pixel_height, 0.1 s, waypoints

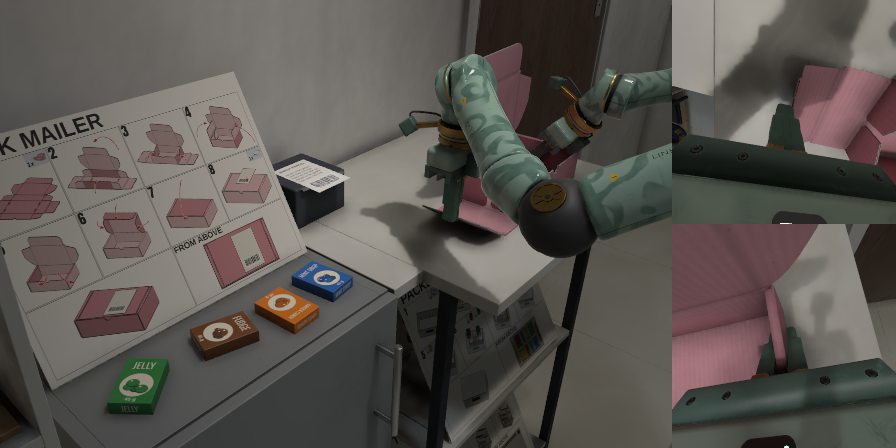R 387 519 1200, -49 77 42, 65 0 76, 9. L 183 495 925, -3 100 -3, 64 4 76, 0. Base. Camera 542, 0 49 87, 100 1 0

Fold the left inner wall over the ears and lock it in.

R528161015503500504498 L460194068507500494500 B501500500
